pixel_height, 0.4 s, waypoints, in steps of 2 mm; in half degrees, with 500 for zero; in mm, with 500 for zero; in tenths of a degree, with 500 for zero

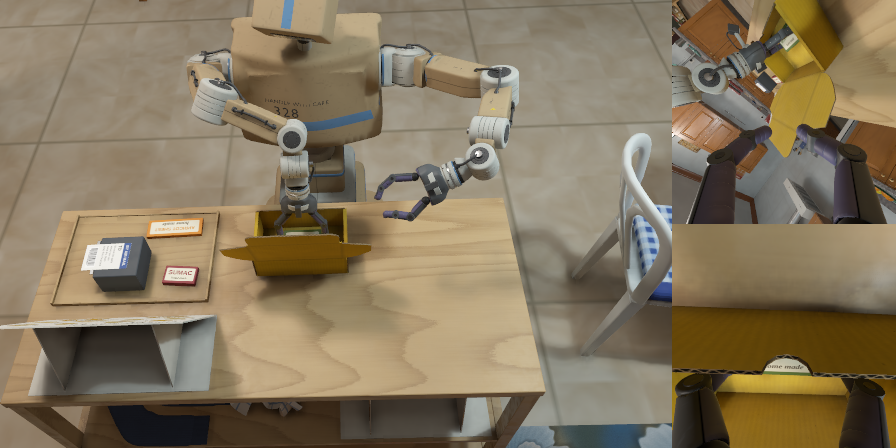R -140 1304 903, 1 97 -25, 100 0 2, 94, tips 0 -56 146, 0 55 147. L 69 1081 837, -90 40 -16, 40 64 -65, 28, tips 0 23 146, 0 -22 147. Base. Camera 2163, -3 81 59, 100 4 0

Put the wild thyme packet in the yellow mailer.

R302237429500500501517t500490500i500510500 L384203541500500500501i500500500 B500500500
